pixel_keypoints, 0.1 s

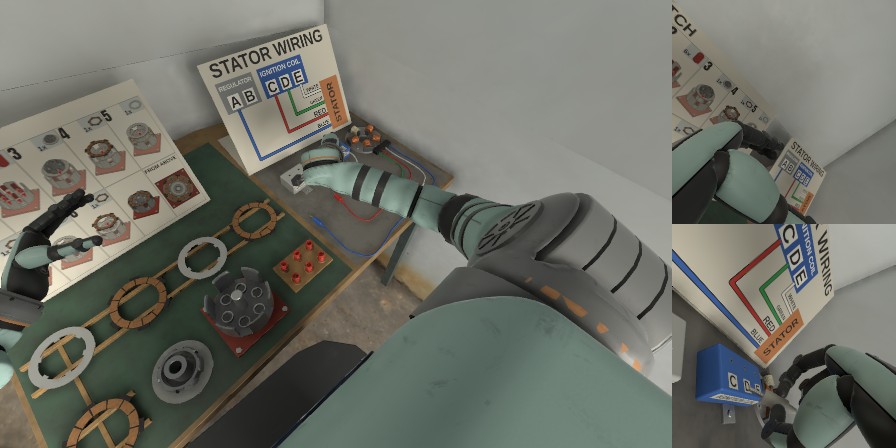R 3 -179 791, 28 16 95, -6 -98 18, 1, tips 15 29 91, 19 48 92, 5 38 53. L -336 -8 406, 78 -58 22, 60 62 -50, 81, tips 13 10 103, 18 -89 104, 3 -89 105. Base. Camera 634, 5 -56 -83

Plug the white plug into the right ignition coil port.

R481362524502388518501381516t502514492i500487491m500500500 L160571500259526500245457500 B500500500
